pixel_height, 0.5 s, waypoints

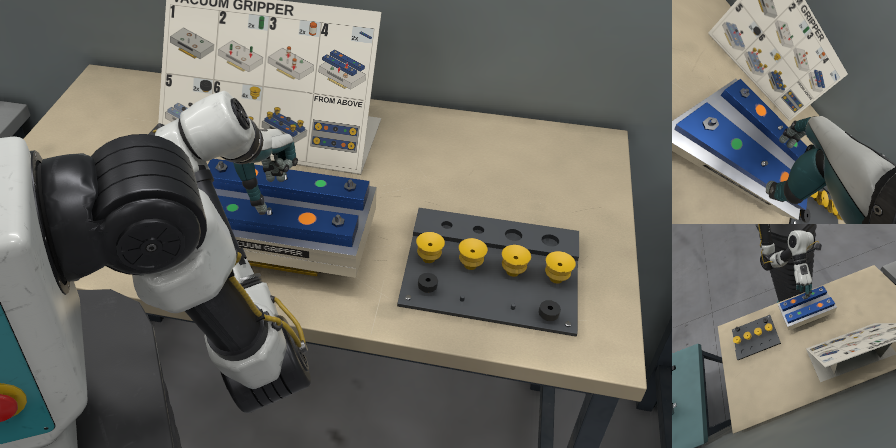R -111 775 919, 19 98 -3, 22 -1 98, 61, tips 15 9 124, 24 85 125, 6 85 126, -10 40 66, -22 39 59. Base. Camera 938, 0 68 73, 100 1 0

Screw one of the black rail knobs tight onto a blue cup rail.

R267187164500500500501t500500500i500501500m500501500r500500500l500500500 B500500500
